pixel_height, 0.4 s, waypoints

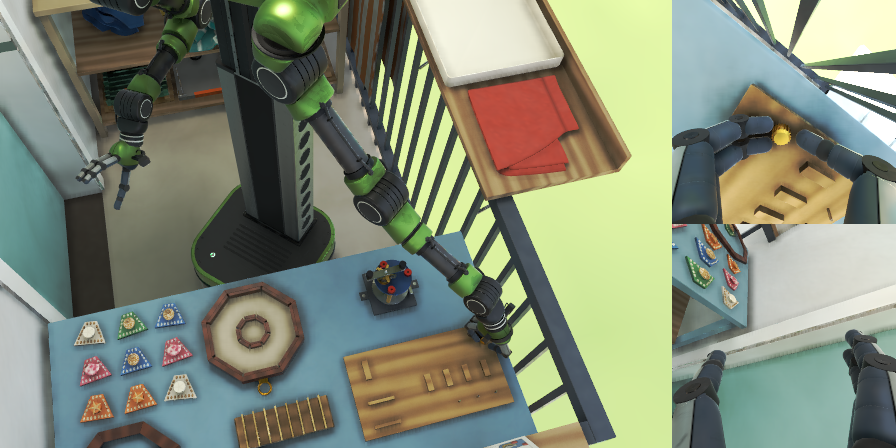R -557 1448 814, -44 15 -89, -30 -95 -1, 126, tips 0 -75 146, 12 74 147, -12 74 147. L 450 1665 489, 0 100 0, 72 0 -70, 22, tips 0 20 129, 12 -19 131, -12 -18 131. Base. Camera 1674, 3 89 45, 100 -3 0

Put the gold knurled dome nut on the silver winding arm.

R101190226500500500500t500500500i500500500m500500500 L483341009500500500486t500492500i500508499m500509499 B500500500
